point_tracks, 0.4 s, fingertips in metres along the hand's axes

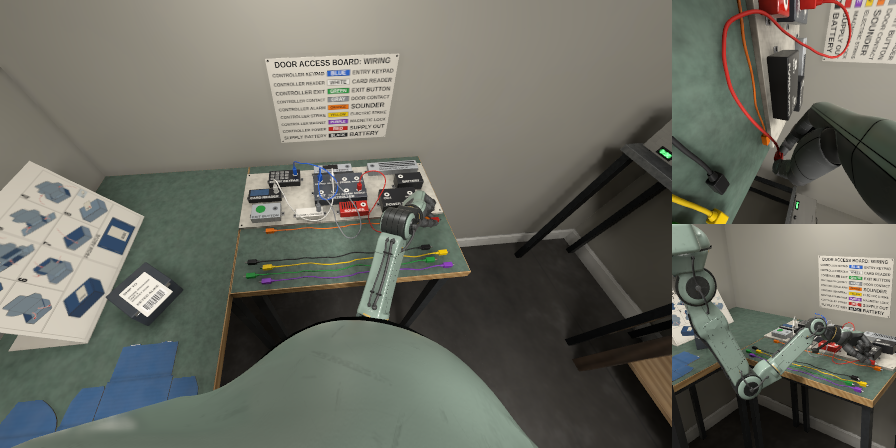R 311 -17 831, 80 30 51, -10 -78 62, 1, tips 20 42 149, 22 71 150, 8 54 75, -13 52 67. Base. Head 14 53. Camera 1568, 0 -60 -80
0: (406.5, 205.1, 0.769)
1: (432.1, 220.1, 0.824)
2: (429.9, 215.2, 0.837)
3 thumb: (0.020, 0.042, 0.149)
4 index: (0.022, 0.071, 0.150)
5 middle: (0.008, 0.054, 0.075)
6 ring: (-0.013, 0.052, 0.067)
base: (0.000, 0.000, 0.000)
head: (0.236, 0.926)

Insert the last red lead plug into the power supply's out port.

0: (415.6, 187.5, 0.726)
1: (431.9, 210.0, 0.800)
2: (429.7, 205.2, 0.812)
3 thumb: (0.021, 0.057, 0.144)
4 index: (0.023, 0.055, 0.145)
head: (0.234, 0.926)
